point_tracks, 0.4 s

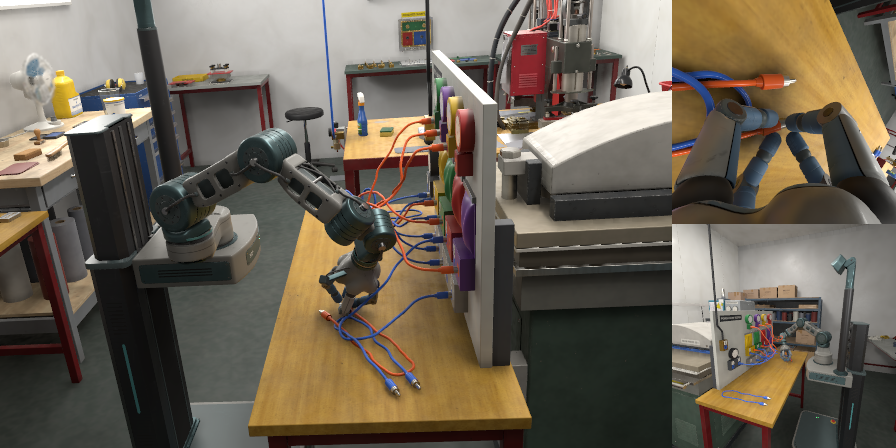R 22 181 1462, -24 64 73, 22 -70 68, 21, tips 0 -23 155, 16 0 153, 0 17 153, -18 0 154. Base. Camera 1522, -7 -93 -36
0: (357.8, 269.9, 1.374)
1: (342.3, 306.2, 1.448)
2: (345.9, 292.9, 1.475)
3: (0.000, -0.023, 0.155)
4: (0.016, 0.000, 0.153)
5: (0.000, 0.017, 0.153)
6: (-0.018, 0.000, 0.154)
base: (0.000, 0.000, 0.000)

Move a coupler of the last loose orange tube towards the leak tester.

0: (357.8, 270.9, 1.374)
1: (343.2, 303.7, 1.455)
2: (345.0, 297.1, 1.469)
3: (0.000, -0.010, 0.149)
4: (0.000, 0.000, 0.145)
5: (0.000, 0.001, 0.145)
6: (0.000, 0.000, 0.145)
